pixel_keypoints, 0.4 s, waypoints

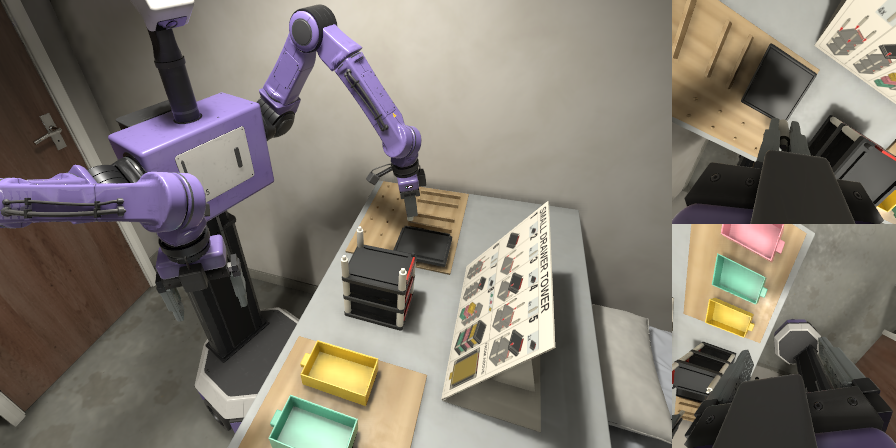R -210 133 654, 7 78 62, -97 20 -15, 94. L 206 -40 1065, 23 76 60, -2 62 -78, 16. Base. Camera 821, -7 -78 -62

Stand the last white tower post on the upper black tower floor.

R354538500 L571444383577510392577502381 B500500500
